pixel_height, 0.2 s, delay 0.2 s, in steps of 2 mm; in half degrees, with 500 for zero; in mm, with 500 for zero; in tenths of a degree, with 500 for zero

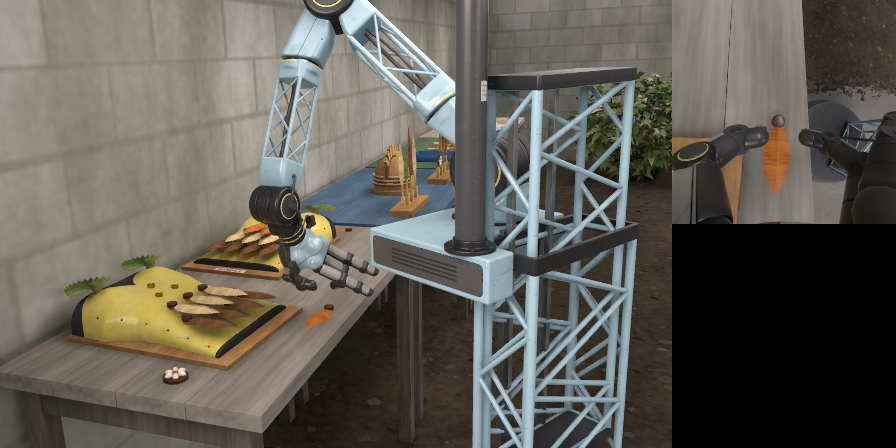R -50 534 1482, 34 84 43, 90 -16 -41, 36, tips 0 -31 158, 30 124 157, 0 28 160, -30 125 157. Base. Camera 1399, -1 25 97, 100 4 0

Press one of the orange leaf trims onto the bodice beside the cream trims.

R327292422500500500501t500500500i500500500m500500500r500500500 B500500500
